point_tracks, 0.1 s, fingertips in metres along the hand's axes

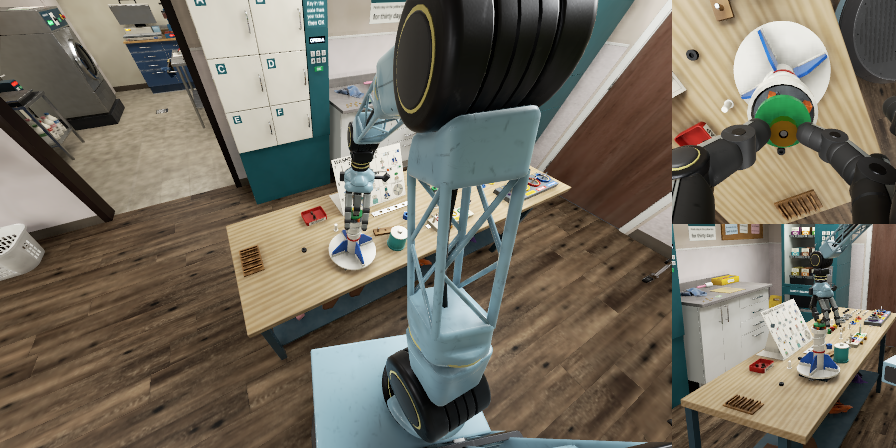R 77 -64 851, -1 69 72, -7 72 -69, 22, tips 0 -24 175, 30 94 176, 0 21 178, -30 95 177. Base. Camera 876, 0 -68 -74
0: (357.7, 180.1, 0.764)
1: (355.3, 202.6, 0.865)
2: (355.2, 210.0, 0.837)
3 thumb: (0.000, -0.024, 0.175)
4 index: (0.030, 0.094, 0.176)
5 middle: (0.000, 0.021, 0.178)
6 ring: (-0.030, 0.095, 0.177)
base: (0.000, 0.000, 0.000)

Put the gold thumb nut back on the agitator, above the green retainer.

0: (357.5, 180.7, 0.765)
1: (355.8, 204.4, 0.861)
2: (354.0, 209.1, 0.843)
3 thumb: (0.000, -0.011, 0.171)
5 middle: (0.000, 0.000, 0.170)
6 ring: (-0.030, 0.094, 0.177)
